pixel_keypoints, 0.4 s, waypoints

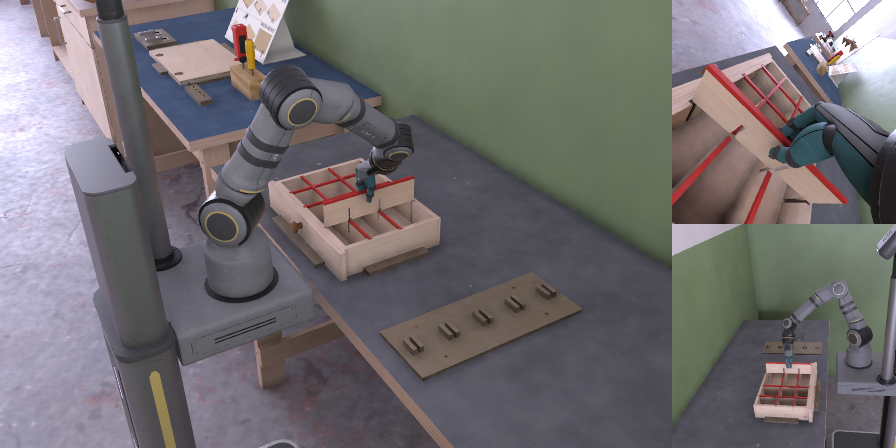R 72 -64 1627, 4 82 57, -46 -50 74, 1, tips 13 32 105, 20 46 106, 6 46 105. Base. Camera 1778, -4 -85 -53

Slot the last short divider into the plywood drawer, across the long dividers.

R529395503531464505529461501t503512496i499493497m499495498 B500500500
